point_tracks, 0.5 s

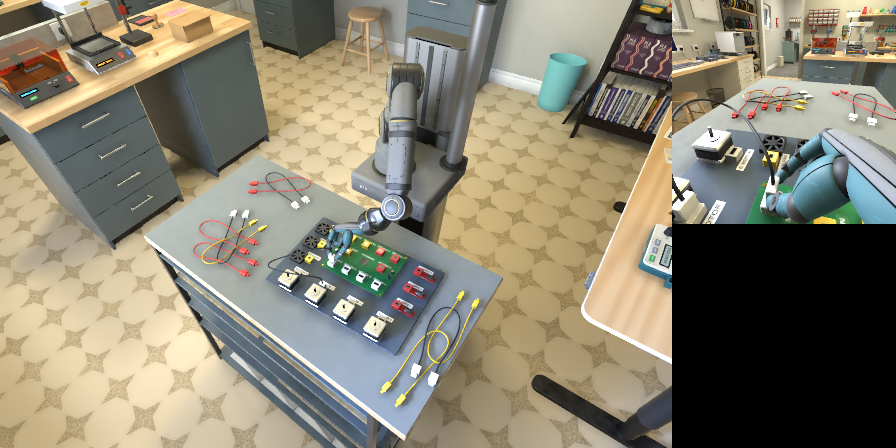R -7 81 1085, -39 90 19, -73 -43 54, 4, tips 8 28 104, 13 52 105, 6 38 52. Base. Camera 1758, -5 -68 -73
0: (350.4, 212.7, 1.062)
1: (335.7, 255.4, 1.078)
2: (329.2, 251.1, 1.091)
3: (0.008, 0.028, 0.104)
4: (0.013, 0.052, 0.105)
5: (0.006, 0.038, 0.052)
base: (0.000, 0.000, 0.000)

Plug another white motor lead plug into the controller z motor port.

0: (349.3, 213.6, 1.065)
1: (334.9, 256.1, 1.081)
2: (329.4, 252.7, 1.092)
3: (0.013, 0.053, 0.094)
4: (0.017, 0.030, 0.095)
